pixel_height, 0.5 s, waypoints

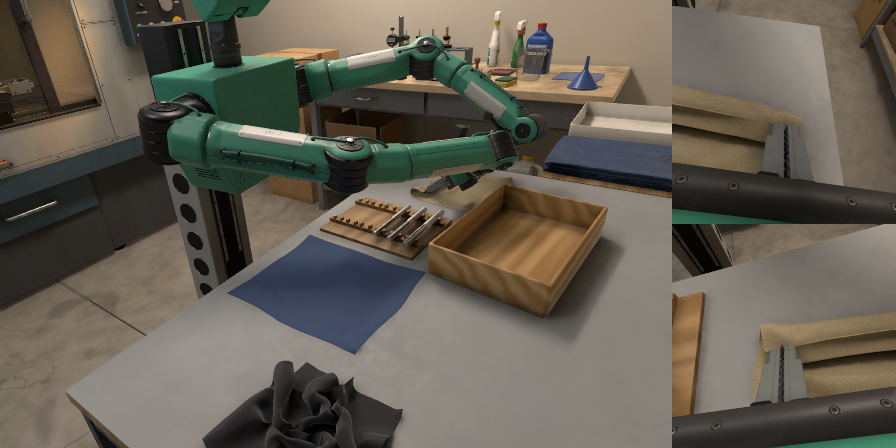R 232 485 1073, -60 62 50, 65 1 76, 2. L 359 484 1218, -59 63 51, 66 0 75, 2. Base. Camera 514, -3 48 88, 100 6 0

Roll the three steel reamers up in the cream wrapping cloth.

R432186029500500500515 L466163030500500500515 B500500500
